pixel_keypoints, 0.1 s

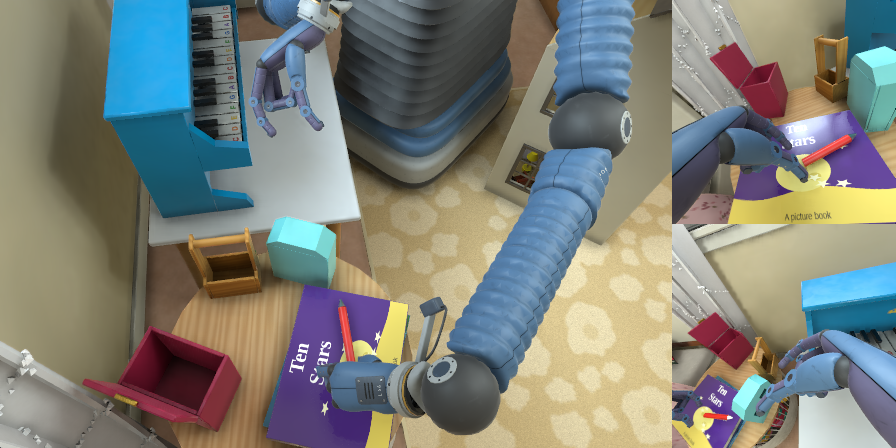R -64 -152 794, 13 99 11, -96 9 25, 37, tips 15 4 143, 15 78 143, 6 34 80, -8 32 70. L 26 213 787, -6 12 99, 99 -12 7, 20, tips 16 -15 144, 15 -65 142, 6 -36 80, -9 -32 71. Camera 1301, 1 -51 -86

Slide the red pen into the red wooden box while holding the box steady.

R451239510476352491442361500t499500500i500500500m500500500r500500499 L525718521527696518504701519t499499500i500500500m500501500r500500500
